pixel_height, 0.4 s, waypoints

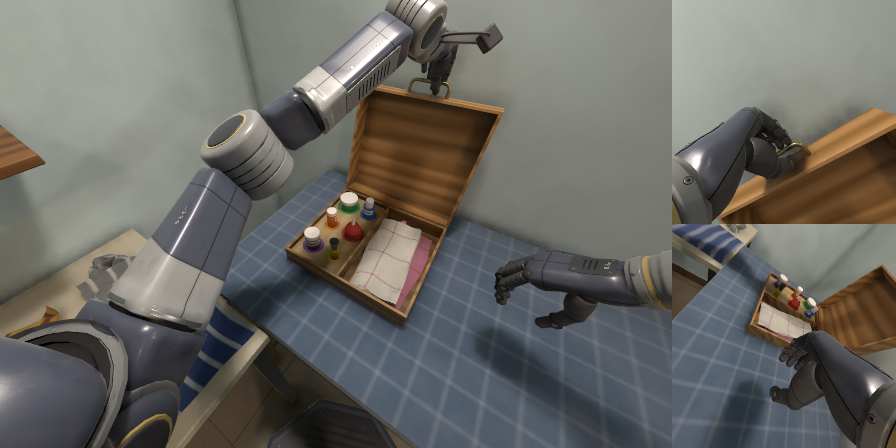R 301 370 168, 0 100 0, -69 0 72, 41, tips 15 19 124, 21 75 125, 4 75 125, -13 75 122, -27 78 109. L 233 164 601, 28 87 42, -47 50 -73, 17, tips 15 -30 125, 21 -61 126, 4 -62 126, -12 -62 122, -28 -65 109. Base. Head 11 46. Camera 533, 0 72 69, 100 0 0

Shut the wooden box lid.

R522307163500500500501t500500500i500500500m500500500r500500500l500500500 L438083367500500500487t500494500i500508500m500508499r500509500l501508500 B500500500 E502500
